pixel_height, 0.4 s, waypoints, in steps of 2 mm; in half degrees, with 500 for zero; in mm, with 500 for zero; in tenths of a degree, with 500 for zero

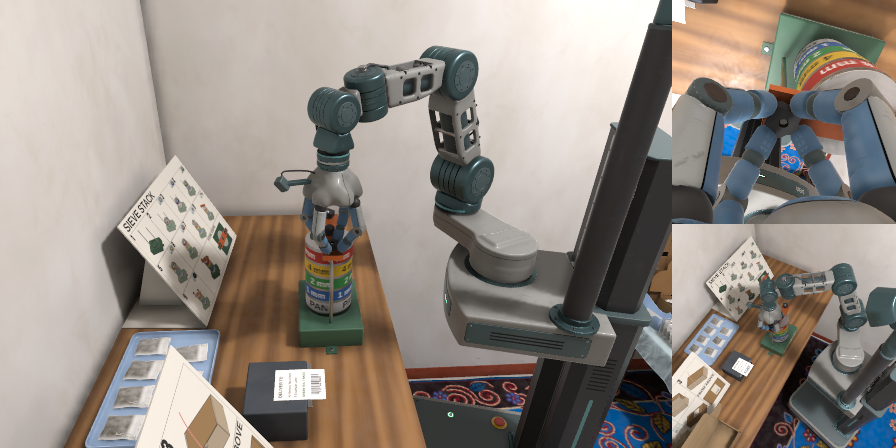R 1 473 808, 0 100 0, 46 0 89, 25, tips 0 -22 156, 21 0 156, 0 22 156, -22 0 156. Base. Camera 1529, 1 47 88, 100 -2 0

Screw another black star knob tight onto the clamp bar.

R331240529500466500516t500491500i510500501m500509501r491500501 B500500500
